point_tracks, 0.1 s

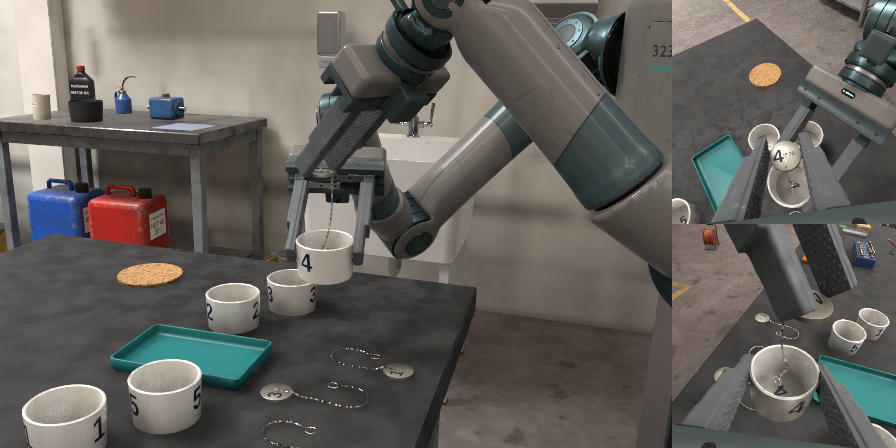R -13 31 782, -10 73 -67, -99 -4 11, 68. L -17 -73 762, -50 53 68, 73 -18 67, 34. Camera 360, 1 -96 -27
0: (334.4, 179.9, 0.863)
1: (360.8, 250.9, 0.778)
2: (287.5, 247.5, 0.787)
10: (376.0, 90.2, 0.680)
11: (336.8, 157.1, 0.780)
12: (302.5, 162.4, 0.744)

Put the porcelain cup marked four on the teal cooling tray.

0: (335.3, 173.7, 0.864)
1: (357.8, 238.9, 0.773)
2: (291.5, 236.0, 0.781)
10: (377.8, 124.8, 0.685)
11: (337.3, 187.2, 0.783)
12: (307.3, 193.0, 0.752)
